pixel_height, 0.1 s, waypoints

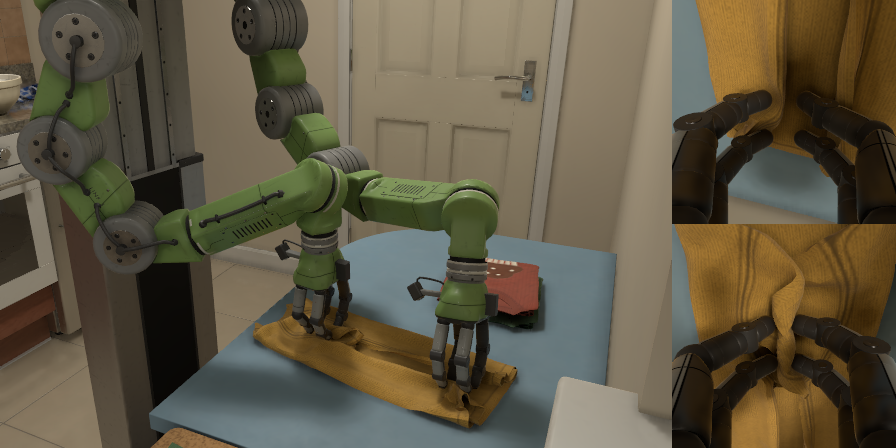R -22 540 913, 3 100 5, 55 -5 83, 11, tips 18 -14 145, 18 13 145, -18 13 146, -18 -13 145. L 184 547 769, -6 95 -30, 54 29 79, 18, tips 18 17 147, 18 -17 147, -18 -17 147, -18 17 147. Base. Camera 574, 0 36 93, 100 0 0

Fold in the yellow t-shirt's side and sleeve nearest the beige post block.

R324316050499500500503t500499501i500502501m500502501r500498501 L461368041501500500501i500499500m500500501r500500500 B500500500
